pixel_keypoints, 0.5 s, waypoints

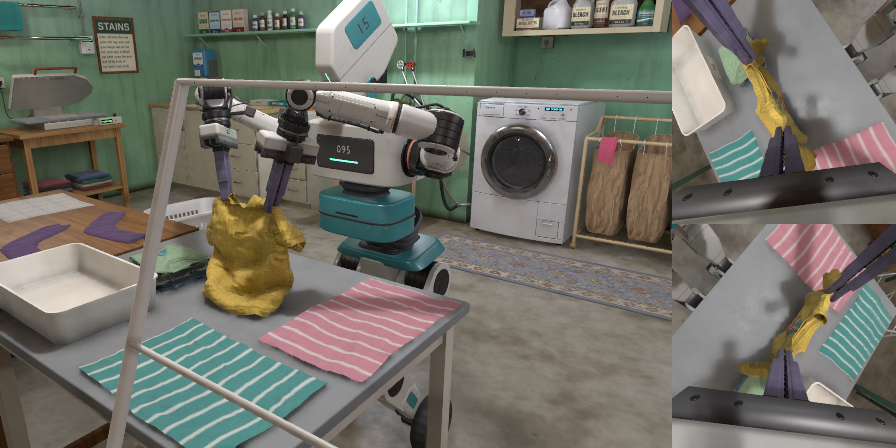R -265 -69 1328, 13 99 1, -17 3 -99, 2. L -146 -39 1228, -29 89 35, 84 7 54, 3. Base. Camera 553, -1 -95 -30

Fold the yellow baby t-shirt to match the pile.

R402411541412480542409481548 L465430546457498547451499550 B500500500
